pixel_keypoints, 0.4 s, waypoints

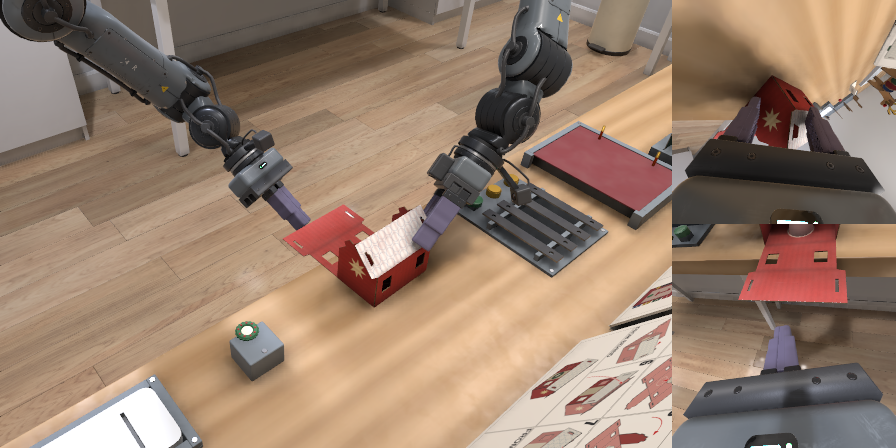R -61 -6 961, 66 74 9, -53 55 -65, 0. L 123 18 825, -57 82 8, -3 7 -100, 64. Base. Camera 1411, 4 -75 -66

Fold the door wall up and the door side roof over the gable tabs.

R431437485482513486477523485 L633415501587522505581514499
